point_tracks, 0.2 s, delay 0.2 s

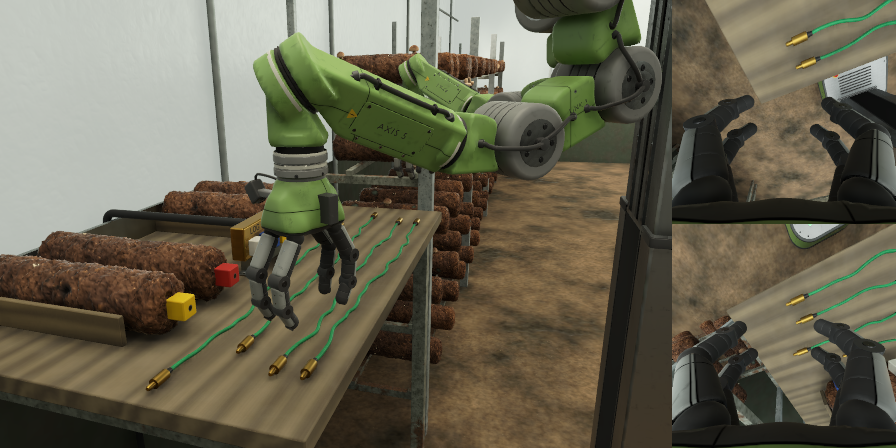R 212 -142 1409, 3 96 27, -68 22 -70, 75, tips 18 -49 147, 18 41 147, -18 41 147, -18 -41 147. L -35 90 624, 2 96 28, 68 -22 70, 75, tips 18 49 147, 18 -41 147, -18 -41 147, -18 41 147. Base. Camera 400, -3 -96 -28
0: (415.0, 124.4, 1.377)
1: (424.5, 167.4, 1.443)
2: (404.2, 172.6, 1.376)
3: (0.018, -0.049, 0.147)
4: (0.018, 0.041, 0.147)
5: (-0.018, 0.041, 0.147)
6: (-0.018, -0.041, 0.147)
10: (301.3, 200.9, 0.591)
11: (332.8, 287.1, 0.658)
12: (275.4, 313.3, 0.591)
13: (0.018, 0.049, 0.147)
14: (0.018, -0.041, 0.147)
15: (-0.018, -0.041, 0.147)
16: (-0.018, 0.041, 0.147)
base: (0.000, 0.000, 0.000)

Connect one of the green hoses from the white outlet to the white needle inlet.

0: (416.1, 129.3, 1.367)
1: (424.7, 173.8, 1.414)
2: (406.3, 176.5, 1.381)
3: (0.018, -0.034, 0.147)
4: (0.018, 0.022, 0.147)
5: (-0.018, 0.022, 0.147)
6: (-0.018, -0.022, 0.147)
10: (305.7, 204.3, 0.612)
11: (332.0, 292.5, 0.663)
12: (286.7, 305.7, 0.630)
13: (0.018, 0.034, 0.147)
14: (0.018, -0.023, 0.147)
15: (-0.018, -0.023, 0.147)
16: (-0.018, 0.023, 0.147)
